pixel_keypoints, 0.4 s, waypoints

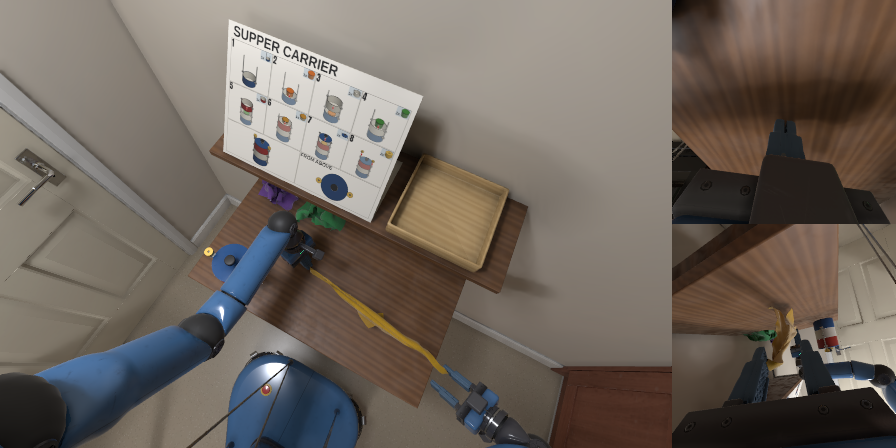R 265 386 819, -63 -39 68, -72 62 -31, 40. L -91 124 1023, 20 55 81, 67 -68 29, 2. Base. Camera 1037, 2 -40 -92

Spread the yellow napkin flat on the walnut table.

R655790489618716492601747490 L455525504467551504465554507 B500501500
